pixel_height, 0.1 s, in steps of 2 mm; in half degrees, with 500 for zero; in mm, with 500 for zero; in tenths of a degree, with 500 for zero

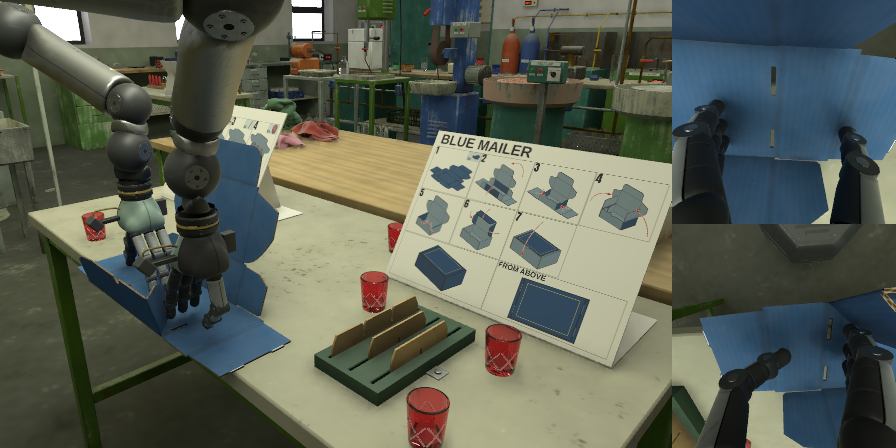R -198 408 715, 0 100 1, -70 0 71, 60, tips 0 -1 140, 23 73 147, 0 76 146, -23 78 145. L -368 422 937, 1 100 0, -69 0 72, 126, tips 0 75 145, 23 -74 147, 0 -74 146, -23 -74 146. Base. Camera 1220, 0 33 94, 100 1 0

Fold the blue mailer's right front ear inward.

R193318405500500500501t500500501i500507496m500500499r500499500 L145273393500501500490t500492503i500505502m500502501r500503502 B500500500
